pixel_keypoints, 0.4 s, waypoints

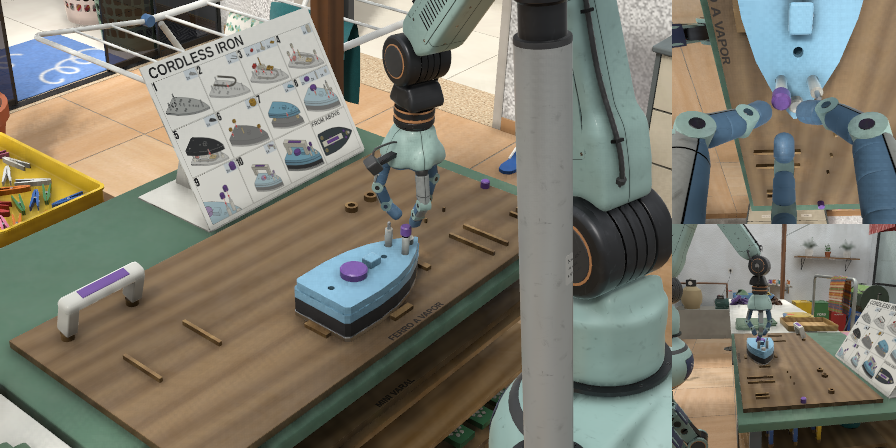R 112 -18 1567, 0 86 52, -30 -49 82, 23, tips 0 -20 146, 17 10 146, -17 10 146. Base. Camera 912, 0 -86 -50

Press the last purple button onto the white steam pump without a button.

R616301573617410571608395568t500499500i500500500m500500500
